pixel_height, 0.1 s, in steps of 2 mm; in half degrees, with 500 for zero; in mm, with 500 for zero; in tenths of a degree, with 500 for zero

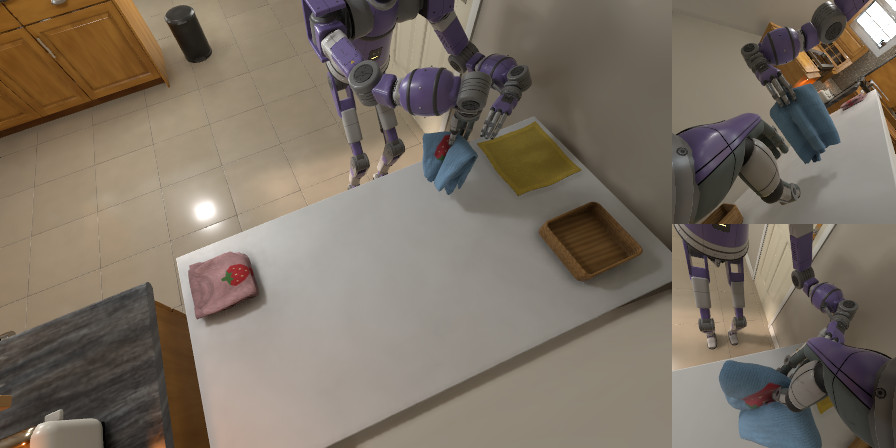R 284 791 688, -12 95 -27, 43 30 85, 2, tips 19 40 124, 28 57 126, 4 58 125, -13 52 122. L 436 901 808, -36 74 -56, 40 67 63, 48, tips 15 -15 125, 21 -78 125, 4 -78 125, -12 -79 122. Base. Camera 1833, -8 88 47, 100 9 0

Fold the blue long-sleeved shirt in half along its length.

R452140520496482502498t501535481i491480491m501490495r500500500 L485132466500500500501t500500500i500500500m500500500r500500500 B500500500
